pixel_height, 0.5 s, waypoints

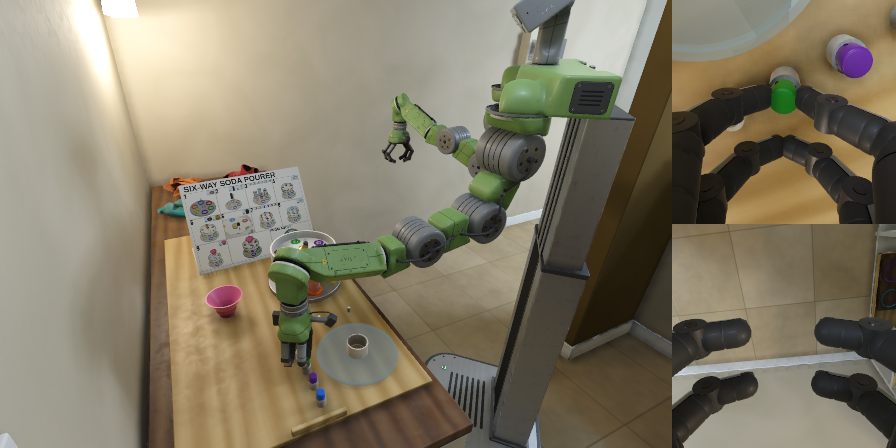R 274 525 1617, 0 100 0, -95 0 -32, 34, tips 19 -25 130, 18 25 130, -18 24 130, -18 -25 130. L -94 668 611, 0 100 0, -11 0 -99, 11, tips 18 13 145, 18 -14 146, -18 -5 145, -18 4 145. Base. Camera 719, -1 46 89, 100 1 0

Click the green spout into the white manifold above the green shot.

R396161194500500500501t500499500i500501500m500500500r500500500 L296337103500504500489t500484493i500526488m500523487r500477487 B500500500
